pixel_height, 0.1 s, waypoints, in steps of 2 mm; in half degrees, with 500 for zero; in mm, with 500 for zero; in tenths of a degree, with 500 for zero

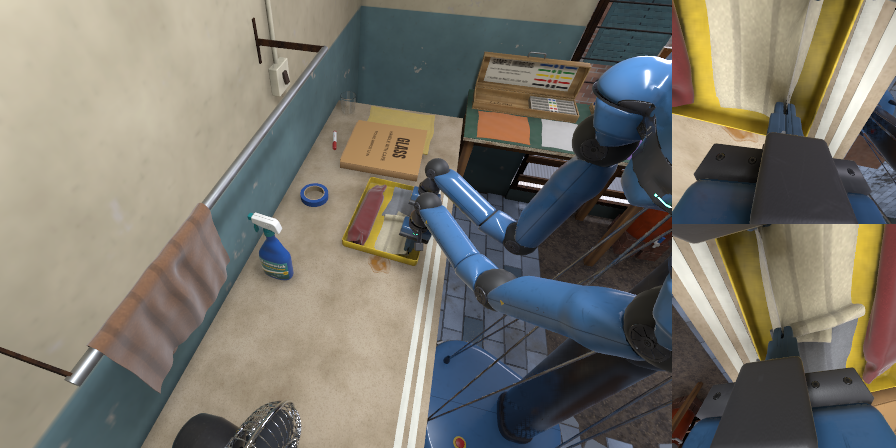R 284 960 873, -14 99 -4, -93 -12 34, 2. L 240 965 749, -10 99 9, 94 12 -33, 4. Base. Camera 1845, -1 75 66, 100 1 0

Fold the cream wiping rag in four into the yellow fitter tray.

R416219439499500499498 L409247437500500499496 B500501500
